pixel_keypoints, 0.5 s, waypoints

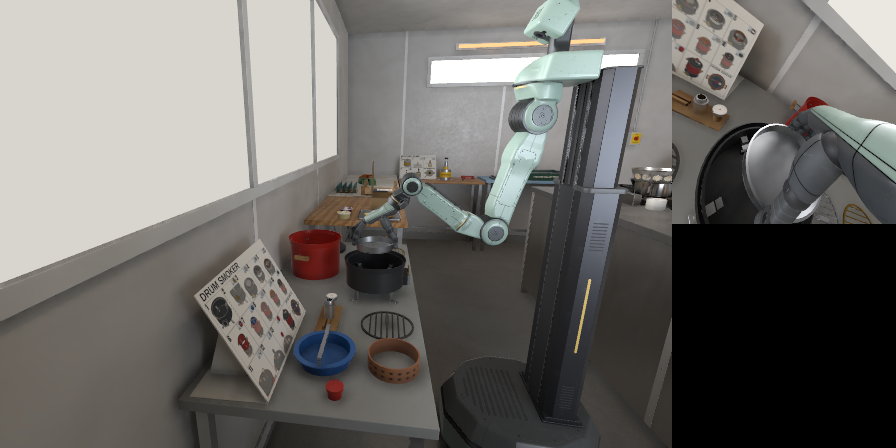R 147 77 1281, 1 97 25, -95 -7 31, 115, tips 20 -19 143, 27 135 142, 5 135 142, -16 134 141. Base. Camera 597, 0 -97 -25

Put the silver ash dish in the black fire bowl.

R538500509556548509521543508t500523505i498481506m501495502r500500500 B500500500
